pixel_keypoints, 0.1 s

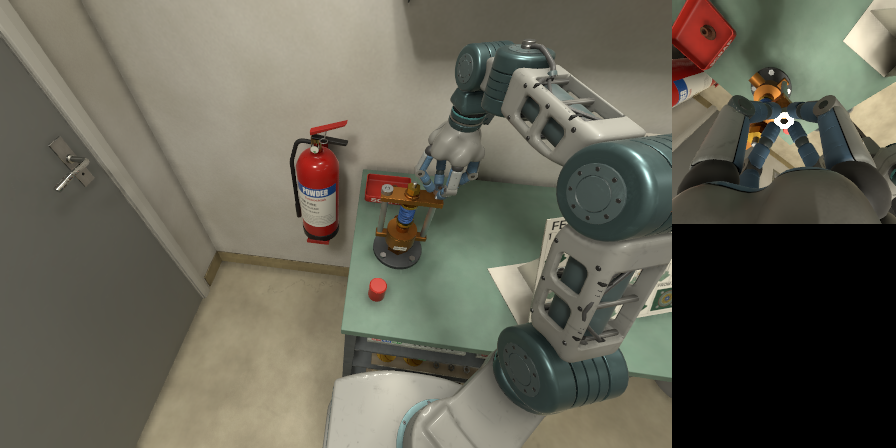R 236 -85 686, 0 63 78, -7 77 -63, 20, tips 0 -19 157, 19 0 157, 0 21 157, -20 0 157. Base. Camera 1559, 0 -63 -78

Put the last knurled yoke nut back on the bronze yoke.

R620377502602437495603449509t500514493i479500488m500478488r519500490 B500500500
